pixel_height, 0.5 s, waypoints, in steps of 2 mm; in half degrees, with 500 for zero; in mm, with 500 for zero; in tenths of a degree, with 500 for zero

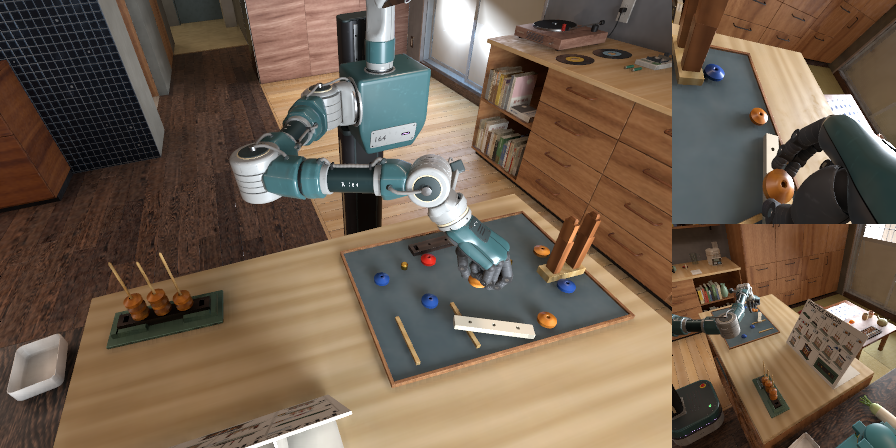R 234 536 474, 2 100 -1, 86 -3 -50, 28, tips 15 25 124, 24 68 126, 6 68 125, -10 40 66, -22 39 60. Base. Camera 1444, -4 64 77, 100 6 0

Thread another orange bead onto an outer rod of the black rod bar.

R410265469501520500497t500503500i500500500m500498499r500499500l500500500 B500500500
